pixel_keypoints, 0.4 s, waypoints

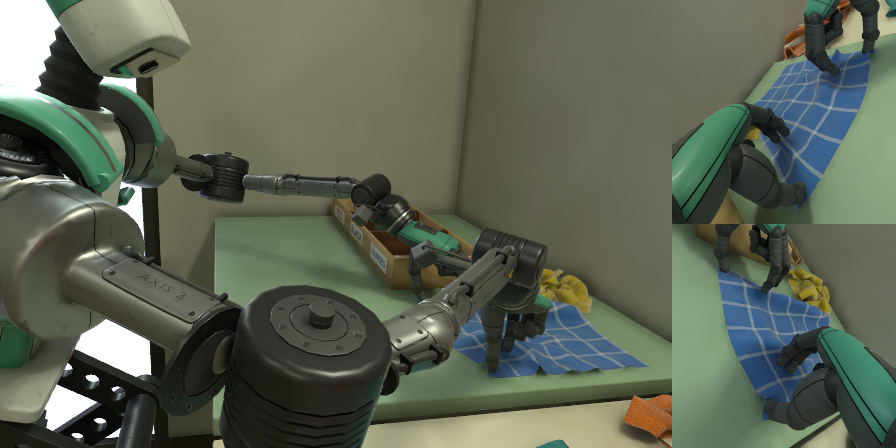R 225 178 750, 1 92 38, 47 -34 82, 42, tips 15 19 124, 24 76 125, 6 75 126, -10 40 66, -22 39 59. L 184 124 922, 18 97 14, -89 10 44, 59, tips 15 -11 124, 23 -86 126, 6 -85 125, -9 -40 66, -21 -39 59. Base. Camera 377, 4 -96 -26

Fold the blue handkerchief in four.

R671573503655708494665672501t500499500i500500500m500500500r500500500l501500499 L599507497584607501623611506t500497500i500506500m500506500r500500500l499500500 B500500500
